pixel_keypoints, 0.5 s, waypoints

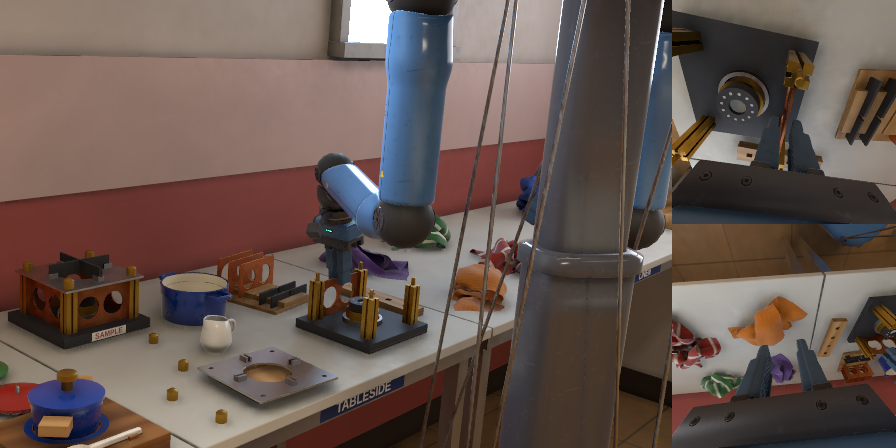R 427 -18 1903, -41 80 43, -55 16 -82, 34. L 7 106 1810, 4 93 36, -76 -20 62, 16. Base. Camera 613, 7 -97 -23

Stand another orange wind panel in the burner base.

R725417500701484500692489500 L475463518471542518484547519 B500500500
